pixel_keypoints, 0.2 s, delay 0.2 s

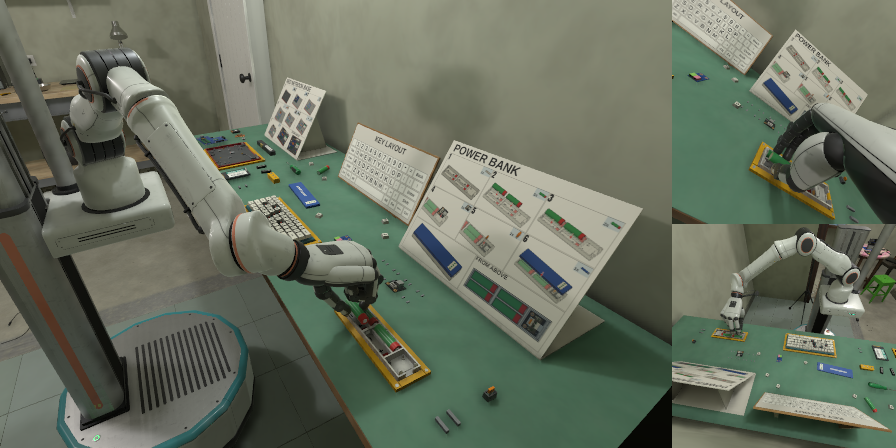R 34 155 744, 25 77 58, 84 -47 26, 13, tips 22 48 176, 34 82 178, 9 82 178, -14 61 80, -31 60 72. Base. Camera 557, -3 -86 -50

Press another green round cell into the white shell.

R501551507512621507520613503t501513496i499495498m499494497r500500500l501500500 B500500500
